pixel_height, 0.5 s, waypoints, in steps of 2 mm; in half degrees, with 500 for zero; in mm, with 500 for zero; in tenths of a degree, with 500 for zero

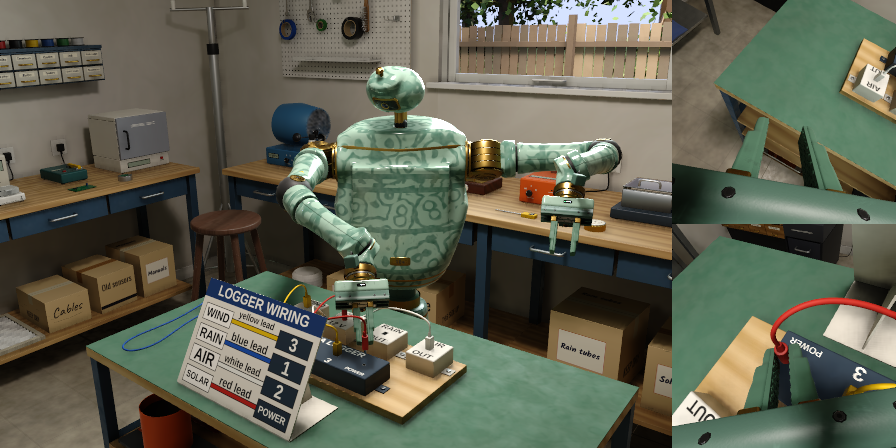R 41 607 1163, 3 65 -76, -100 2 -2, 12. L 491 497 1352, -26 71 -65, -93 -1 37, 32. Base. Camera 1603, -1 30 95, 100 3 0

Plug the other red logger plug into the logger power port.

R363347487500500500488 L562248553 B500500500
